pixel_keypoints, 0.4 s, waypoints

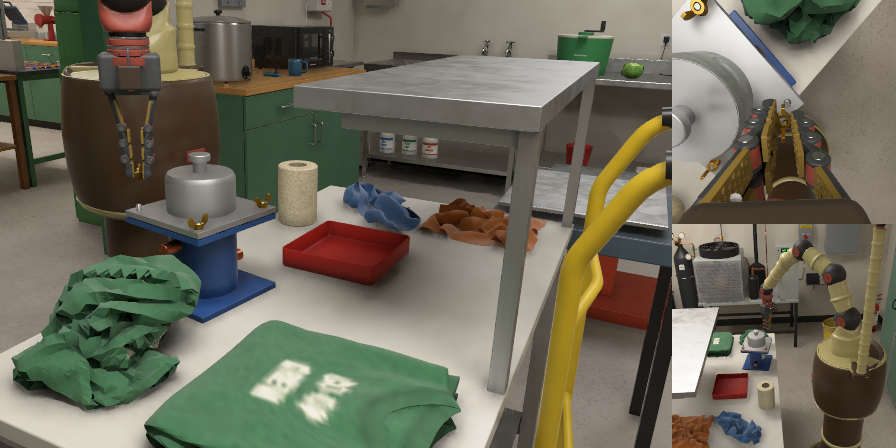R -328 -98 1011, -3 94 33, -96 6 -26, 13. Camera 483, 3 -94 -33

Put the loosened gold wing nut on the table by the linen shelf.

R346250465356365465343365469
